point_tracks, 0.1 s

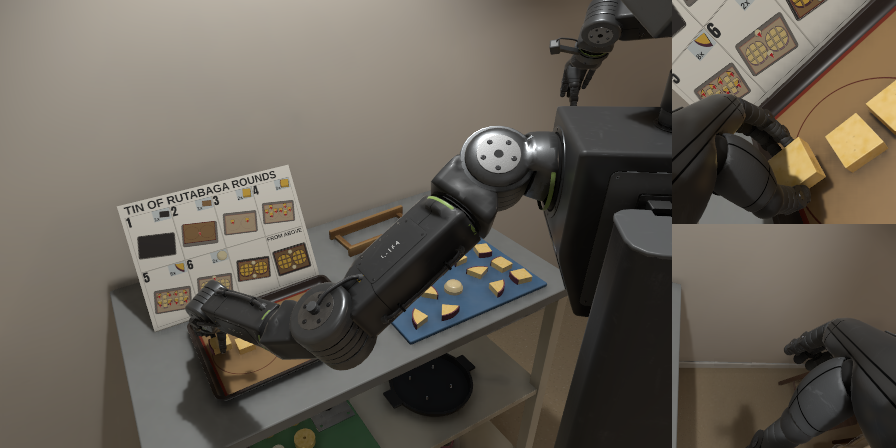R 512 -274 1085, 6 86 51, 21 -51 83, 81, tips 13 -10 103, 18 89 104, 3 90 105, -11 90 102, -24 88 86. L -244 248 1040, 5 85 52, 47 44 -77, 30, tips 12 -18 104, 20 -61 105, 5 -61 105, -8 -36 47, -18 -35 42. Base. Camera 781, -6 -86 -51
0: (579.0, 41.2, 1.023)
1: (572.8, 105.5, 1.043)
2: (564.3, 91.7, 1.127)
3: (0.013, -0.010, 0.103)
4: (0.018, 0.089, 0.104)
5: (0.003, 0.090, 0.105)
6: (-0.011, 0.090, 0.102)
7: (-0.024, 0.088, 0.086)
10: (208.5, 296.5, 0.978)
11: (222.5, 348.4, 1.020)
12: (215.6, 333.6, 1.059)
13: (0.012, -0.018, 0.104)
14: (0.020, -0.061, 0.105)
15: (0.005, -0.061, 0.105)
16: (-0.008, -0.036, 0.047)
17: (-0.018, -0.035, 0.042)
base: (0.000, 0.000, 0.000)

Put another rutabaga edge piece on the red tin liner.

0: (578.8, 41.2, 1.023)
1: (572.6, 105.5, 1.043)
2: (564.1, 91.7, 1.127)
10: (209.9, 299.9, 0.986)
11: (222.8, 349.3, 1.033)
12: (217.6, 338.9, 1.061)
13: (0.013, -0.033, 0.101)
14: (0.019, -0.053, 0.104)
15: (0.005, -0.054, 0.103)
17: (-0.018, -0.035, 0.043)
